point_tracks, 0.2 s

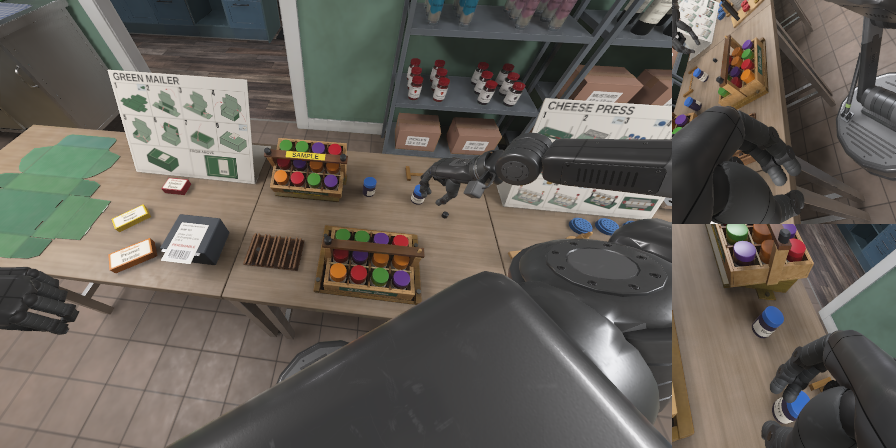R 250 -71 647, -2 54 84, -63 -66 40, 24, tips 15 28 124, 23 66 125, 7 66 125, -10 40 66, -21 39 59. L -440 156 391, 0 56 83, -99 11 -7, 10, tips 15 -34 125, 24 -60 125, 6 -59 125, -10 -40 66, -21 -39 59. Base. Head -27 56. Camera 1459, 0 -56 -83
0: (451.6, 160.6, 0.546)
1: (439.1, 200.7, 0.639)
2: (425.7, 190.3, 0.656)
3: (0.015, 0.028, 0.124)
4: (0.023, 0.066, 0.125)
5: (0.007, 0.066, 0.125)
6: (-0.010, 0.040, 0.066)
7: (-0.021, 0.039, 0.059)
10: (-45.9, 300.0, 0.291)
11: (40.8, 324.7, 0.390)
12: (61.8, 322.0, 0.392)
13: (0.015, -0.034, 0.125)
14: (0.024, -0.060, 0.125)
15: (0.006, -0.059, 0.125)
16: (-0.010, -0.040, 0.066)
17: (-0.021, -0.039, 0.059)
base: (0.000, 0.000, 0.000)
head: (-0.472, 0.977)

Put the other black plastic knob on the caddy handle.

0: (467.2, 161.3, 0.574)
1: (452.4, 200.1, 0.665)
2: (440.5, 189.0, 0.685)
3: (0.015, 0.027, 0.125)
5: (0.007, 0.066, 0.126)
10: (-45.9, 299.9, 0.291)
11: (40.8, 324.7, 0.390)
12: (61.7, 322.0, 0.392)
13: (0.015, -0.035, 0.125)
